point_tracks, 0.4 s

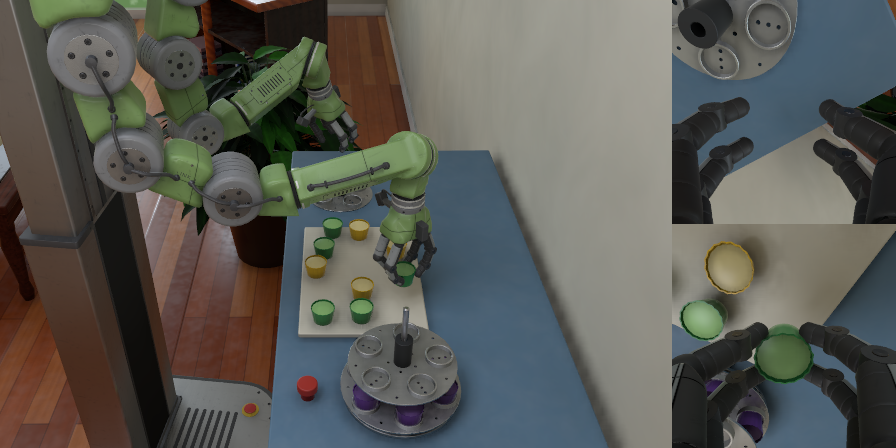R 129 89 1292, 1 81 58, 83 -33 45, 23, tips 19 -19 146, 18 20 146, -18 21 146, -18 -21 146. L 1 -217 1705, 24 63 74, -71 -40 57, 54, tips 19 35 147, 18 -35 147, -18 -34 147, -18 34 147. Base. Camera 919, 0 -82 -58
0: (405.8, 218.0, 1.223)
1: (393.6, 273.3, 1.283)
2: (411.2, 265.2, 1.302)
3: (0.019, -0.019, 0.146)
4: (0.018, 0.020, 0.146)
5: (-0.018, 0.021, 0.146)
6: (-0.018, -0.021, 0.146)
10: (323.3, 101.3, 1.616)
11: (325.0, 132.6, 1.726)
12: (345.9, 142.2, 1.684)
13: (0.019, 0.035, 0.147)
14: (0.018, -0.035, 0.147)
15: (-0.018, -0.034, 0.147)
16: (-0.018, 0.034, 0.147)
base: (0.000, 0.000, 0.000)

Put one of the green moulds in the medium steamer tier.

0: (409.5, 236.7, 1.125)
1: (398.6, 293.5, 1.190)
2: (412.2, 289.0, 1.199)
3: (0.019, -0.011, 0.143)
4: (0.018, 0.008, 0.142)
5: (-0.018, 0.008, 0.142)
6: (-0.018, -0.008, 0.142)
10: (323.3, 101.3, 1.615)
11: (325.1, 132.6, 1.725)
12: (345.9, 142.2, 1.683)
13: (0.019, 0.034, 0.147)
14: (0.018, -0.036, 0.147)
16: (-0.018, 0.034, 0.146)
